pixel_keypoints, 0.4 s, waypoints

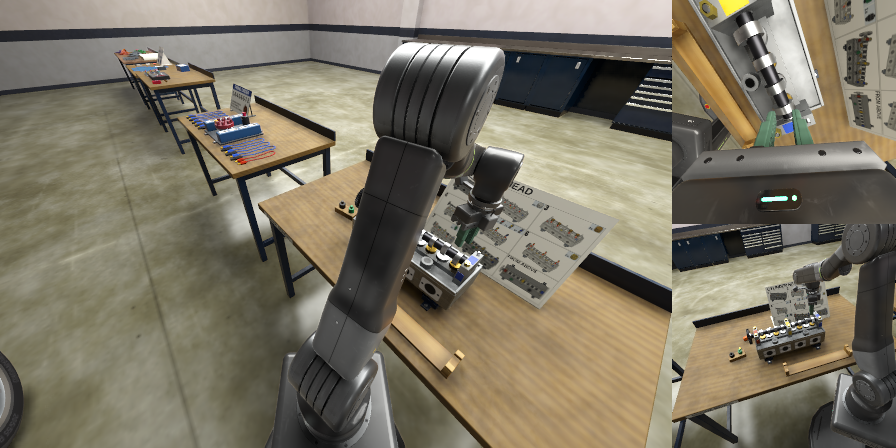R 357 46 670, 0 75 66, 93 -24 26, 23. Base. Camera 703, 0 -75 -66

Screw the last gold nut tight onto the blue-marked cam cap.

R619438666603491636610480658
